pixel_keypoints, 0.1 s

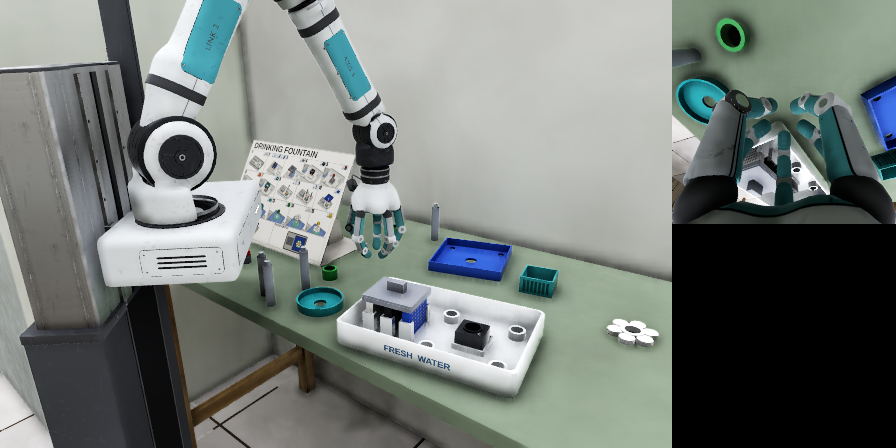R 85 52 1079, 3 94 34, 89 12 -43, 35, tips 0 -26 146, 24 -8 146, 15 20 146, -15 21 146, -24 -8 146. Base. Camera 506, -4 -94 -34

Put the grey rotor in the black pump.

R515452525504528524529534523t500500500i502500500m501501500r499501500l499500500 B500500500
